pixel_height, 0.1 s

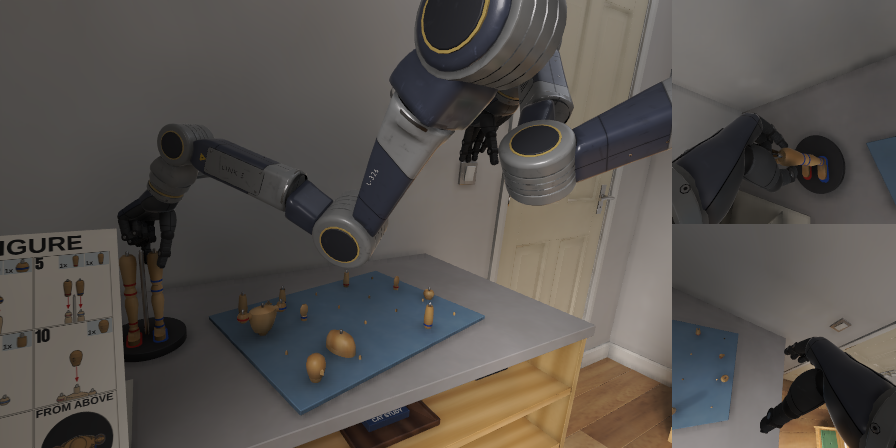R 323 26 835, 0 100 0, -19 0 98, 96, tips 15 -12 123, 21 106 124, 4 106 125, -13 107 122, -28 104 102. L -332 229 651, -2 99 -13, 84 -5 -53, 17, tips 14 -24 124, 15 -68 125, 6 -45 63, -10 -43 56, -22 -42 51. Base. Camera 394, 1 22 97, 100 -4 0

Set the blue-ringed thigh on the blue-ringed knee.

R478157369500500500500 L153257166500500500503t500502500i500497500m500500503r500501502l501501502 B500500500
